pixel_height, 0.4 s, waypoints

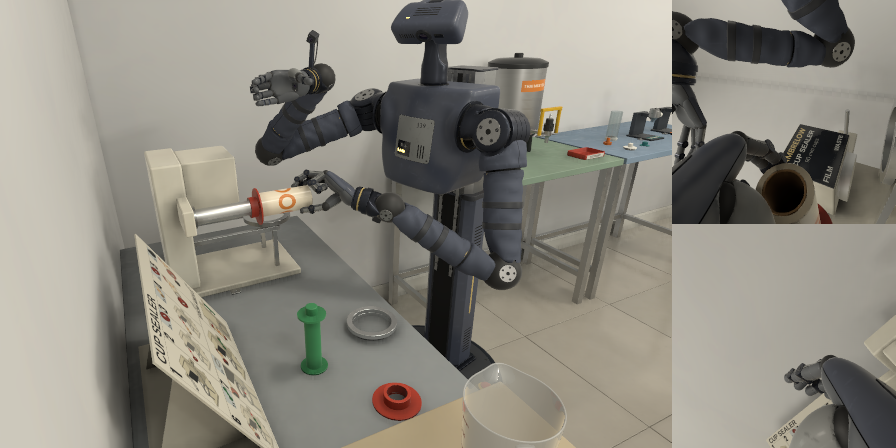R -120 112 1040, 12 0 -99, -99 2 -12, 96, tips 15 -12 123, 21 106 124, 4 106 125, -13 107 122, -28 104 102. L -95 392 1067, -95 29 -11, 29 71 -65, 50, tips 14 -15 124, 23 -79 125, 6 -80 126, -10 -43 56, -22 -42 51. Base. Camera 634, -1 40 92, 100 2 0

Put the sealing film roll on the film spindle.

R282082521 L273202242500501500486t503456485i498523495m500523492r500500500l501501501 B500500500
